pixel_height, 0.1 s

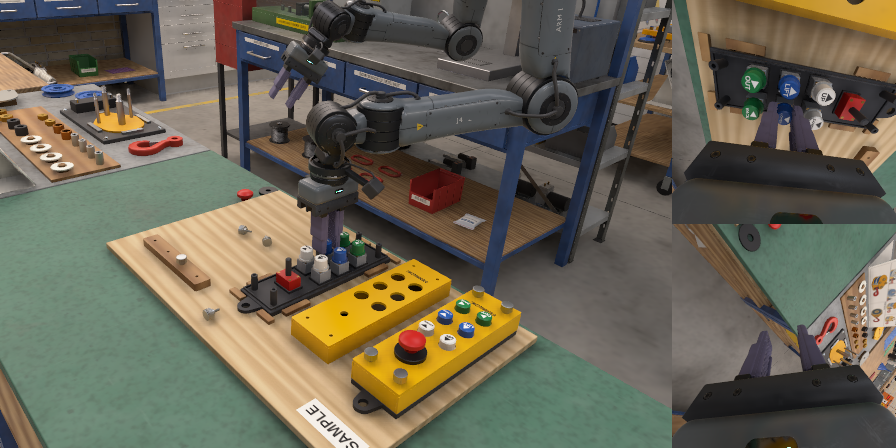R -110 382 1352, -53 84 -10, -80 -53 -26, 38. L 7 499 874, 0 100 1, -75 0 -67, 20. Base. Camera 565, 2 47 88, 100 -5 0

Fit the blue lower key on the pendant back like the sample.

R281096183 L325242065500500500515 B500500500
